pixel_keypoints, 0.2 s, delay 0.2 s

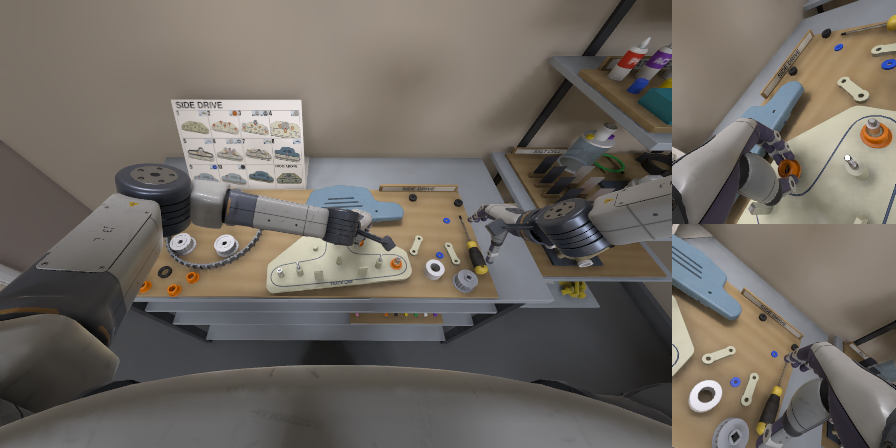R 360 34 607, 0 58 81, 0 -81 58, 96, tips 15 -12 123, 21 106 124, 4 106 125, -13 107 122, -28 104 102. L 68 44 715, 1 57 82, -43 74 -52, 18, tips 15 -29 124, 23 -61 125, 6 -63 125, -10 -43 56, -22 -42 51. Base. Head 0 54. Camera 676, 0 -58 -81

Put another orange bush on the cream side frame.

L525490521521531524524522513t501484496i499507498m500508497r500500500l500500500 B500500500 E499500
